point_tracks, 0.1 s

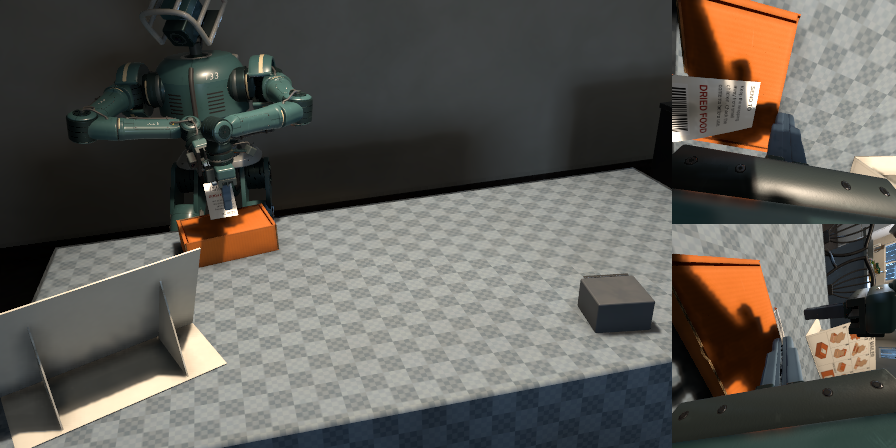R -342 -117 1806, 42 79 -44, 12 -53 -84, 0. L -287 -51 1707, 7 89 44, 34 40 -85, 0. Base. Camera 853, -6 -90 -44
0: (199.5, 149.9, 1.859)
1: (213.7, 183.6, 1.815)
2: (213.5, 179.4, 1.798)
10: (220.5, 161.6, 1.654)
11: (227.8, 205.3, 1.698)
12: (226.3, 202.5, 1.715)
base: (0.000, 0.000, 0.000)

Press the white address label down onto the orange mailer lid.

0: (201.1, 152.2, 1.862)
1: (216.1, 185.7, 1.818)
2: (215.9, 181.5, 1.801)
10: (220.4, 161.1, 1.653)
11: (227.7, 204.9, 1.697)
12: (226.2, 202.1, 1.715)
